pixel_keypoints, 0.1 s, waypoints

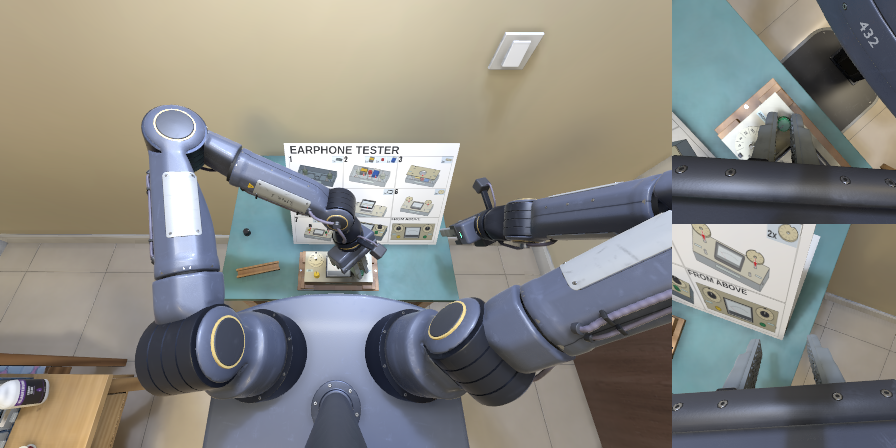R 304 11 734, -18 7 98, 91 -37 19, 47. L 64 122 729, 26 68 69, -73 61 -32, 13. Base. Head 0 63. Camera 1563, 0 -45 -89

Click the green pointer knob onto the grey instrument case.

R648499500605512500627497500 L513526504521573507526566501 B500500500 E501499
